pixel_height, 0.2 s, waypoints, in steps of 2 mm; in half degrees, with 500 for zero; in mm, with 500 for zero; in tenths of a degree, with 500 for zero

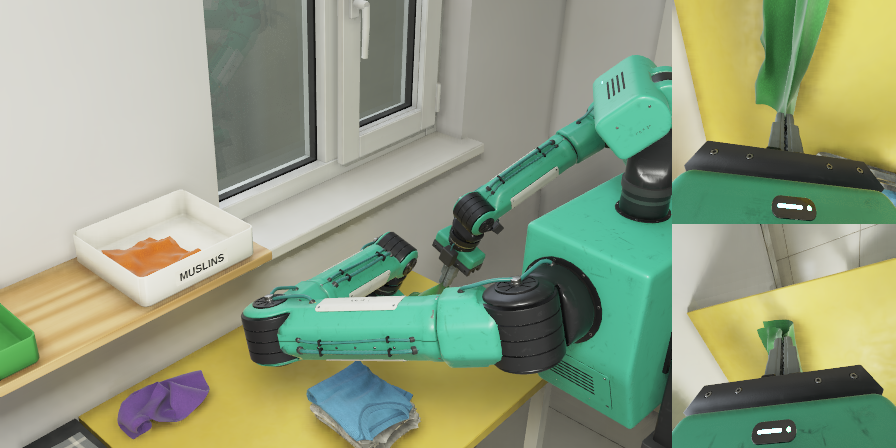R 251 1050 1601, -21 95 22, 64 30 -71, 2. L 67 1050 1436, -22 95 23, 63 31 -71, 2. Base. Camera 1907, 0 49 87, 100 0 0

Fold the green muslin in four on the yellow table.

R449285423504500504502 L373329423503501503498 B500500500
